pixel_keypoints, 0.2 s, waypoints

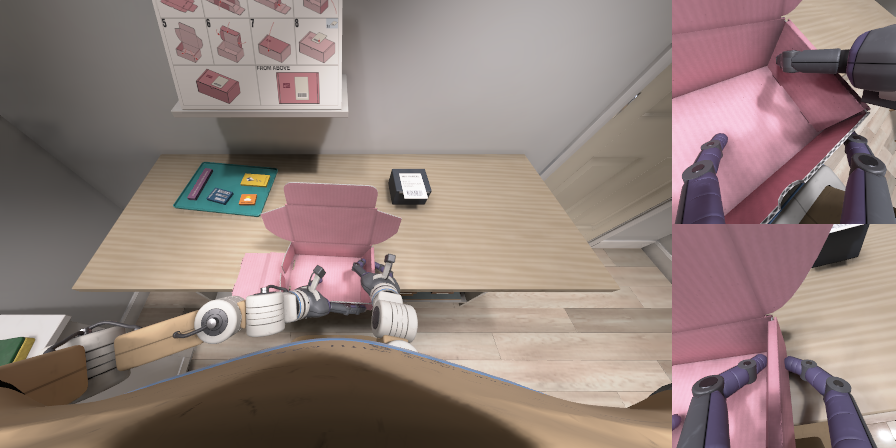R 104 115 637, -1 -27 96, 97 24 7, 17, tips 0 -27 145, 0 7 143. L 7 185 593, 56 11 82, 75 34 -57, 126, tips 0 73 147, 0 -74 146. Base. Head 0 56. Camera 1473, 0 -56 -83

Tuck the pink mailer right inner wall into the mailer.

R539589506526564512535566508t500498501i500502501 L471615516523626510481587513t500499500i500498499 B500501500
